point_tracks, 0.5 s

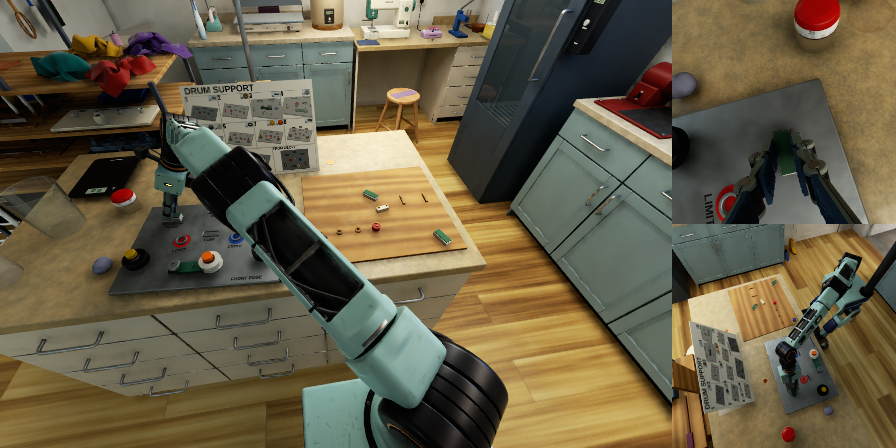R -478 -35 777, -46 62 63, -9 -74 67, 19. Base. Camera 611, 0 -67 -74
0: (172.2, 180.8, 0.701)
1: (166.5, 215.8, 0.764)
2: (170.8, 206.2, 0.790)
base: (0.000, 0.000, 0.000)

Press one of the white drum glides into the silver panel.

0: (174.0, 184.3, 0.710)
1: (168.7, 217.5, 0.776)
2: (172.0, 210.1, 0.796)
